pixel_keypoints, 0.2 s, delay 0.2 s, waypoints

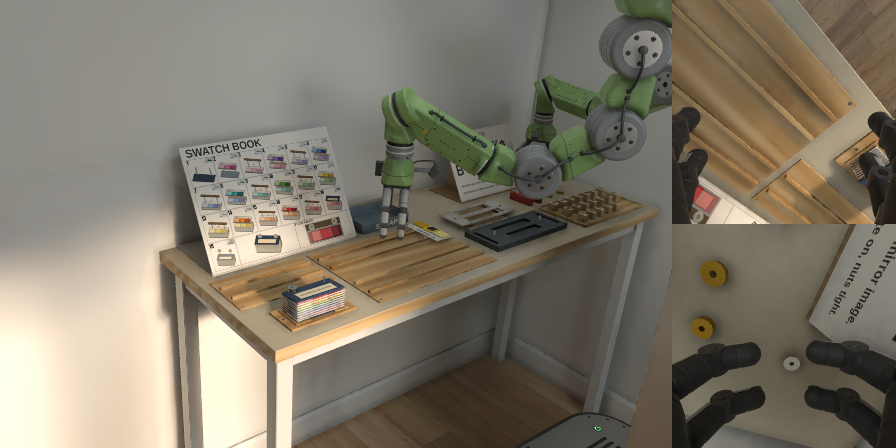R 651 -187 2174, 0 90 44, -87 -22 44, 29, tips 18 -23 131, 18 23 131, -18 23 131, -18 -22 131. L 129 -8 1494, -4 92 39, -15 38 -91, 126, tips 18 72 147, 18 -72 147, -18 -71 147, -18 71 147. Base. Camera 711, 4 -92 -39

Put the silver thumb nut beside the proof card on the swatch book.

R703359499705414500692411498t500501500i500499500m500500500r500500500 L560418499553513499559477499t500500500i500500500m500500500r500500500 B515479501
